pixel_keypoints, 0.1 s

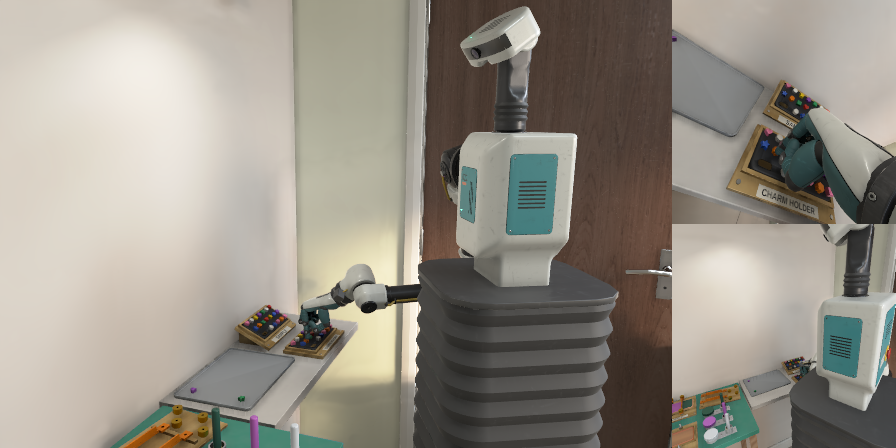R -77 311 1446, -23 96 18, -90 -28 33, 0, tips 21 44 80, 18 46 124, 6 44 75, -10 40 66, -22 39 59. Base. Camera 1445, 0 -98 -19

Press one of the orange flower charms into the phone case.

R482612504477674504471670504t500500500i499502501m500500501r500499500l500500500 B500500500
